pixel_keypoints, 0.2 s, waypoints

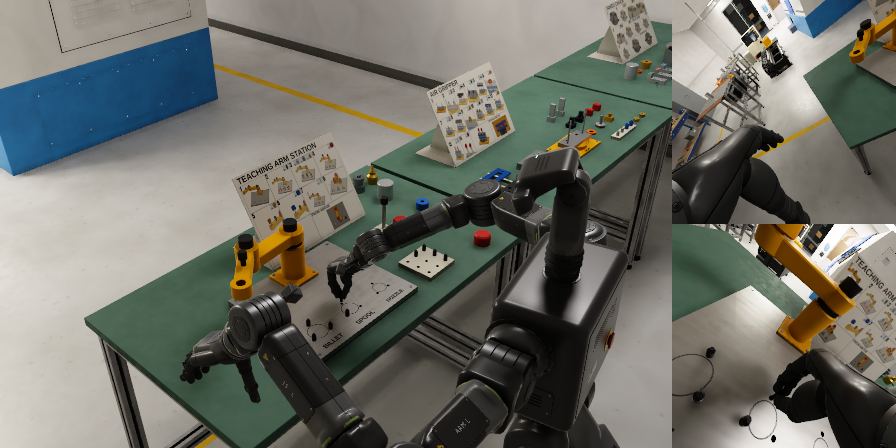R 14 190 1905, 3 84 53, -73 -35 59, 2, tips 15 39 124, 24 54 125, 6 58 125, -10 43 56, -22 42 51. L -183 269 1182, 3 85 53, 83 28 -49, 96, tips 15 12 123, 21 -106 124, 4 -106 125, -13 -107 122, -28 -104 102. Base. Camera 1234, -3 -85 -53

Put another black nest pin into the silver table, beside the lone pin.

R503551501506606502502603500t500513495i499495498m500491496r500500500l501500500 L383654500 B500500500
